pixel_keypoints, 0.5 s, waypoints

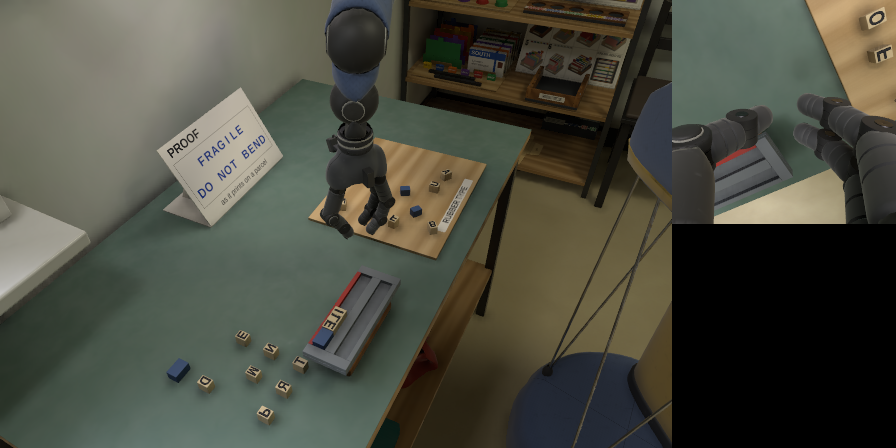R 41 1 1027, 5 74 67, 88 -35 33, 21, tips 0 -22 177, 15 21 178, -15 21 178. Camera 797, -4 -75 -66

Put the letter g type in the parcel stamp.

R525378580517450586538456558t500499500i500500500m500500500
